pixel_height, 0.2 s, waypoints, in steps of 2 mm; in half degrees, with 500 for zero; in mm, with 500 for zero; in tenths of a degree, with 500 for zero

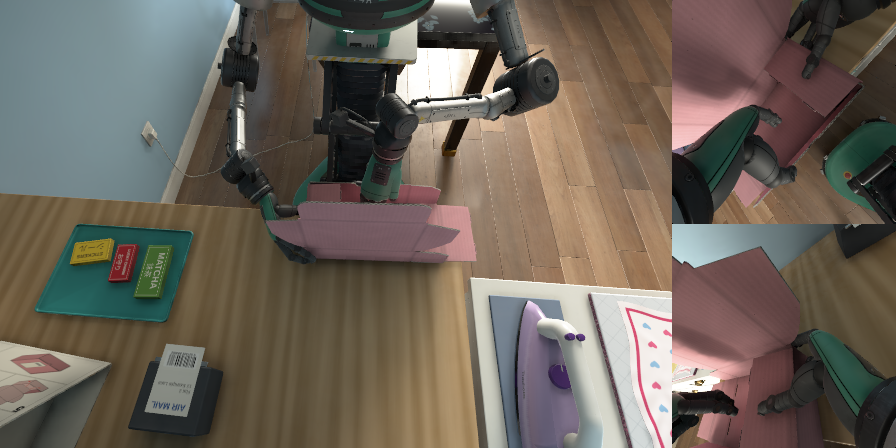R -59 684 346, 93 35 -9, -20 30 -93, 96, tips 22 -10 122, 24 105 125, 6 106 125, -10 40 66, -21 39 59. L 74 655 444, 12 90 43, 30 -44 85, 80, tips 10 -11 123, 17 -105 123, 4 -106 126, -10 -38 59, -21 -38 54. Base. Camera 1551, -2 88 47, 100 2 0

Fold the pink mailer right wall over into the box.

R314232433t497500500i500502499m500499500r500500500l500499500 L373187449499499501501t499500500i500499500m500500500r500500500l501500500 B500500500
